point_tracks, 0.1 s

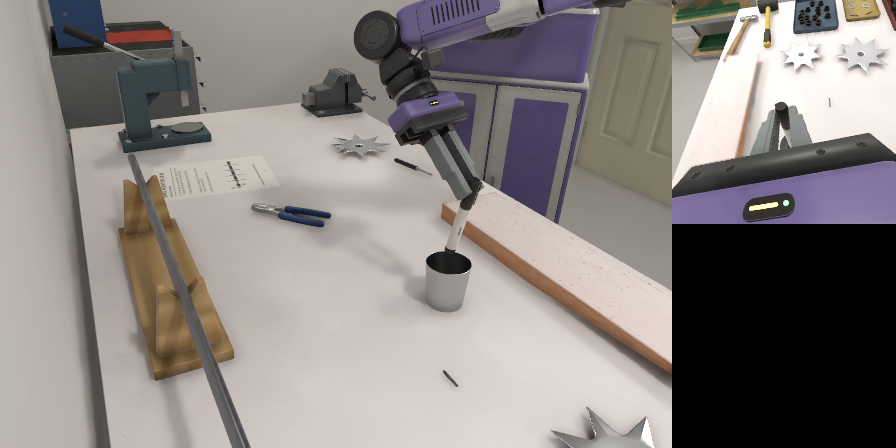R 190 -53 808, 45 88 -18, -78 29 -56, 17. Camera 541, 1 -88 -47
0: (426.7, 116.8, 0.829)
1: (474.4, 183.3, 0.818)
2: (458.0, 189.6, 0.798)

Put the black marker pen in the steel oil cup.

0: (424.0, 123.6, 0.837)
1: (467.7, 191.0, 0.821)
2: (458.8, 194.5, 0.810)
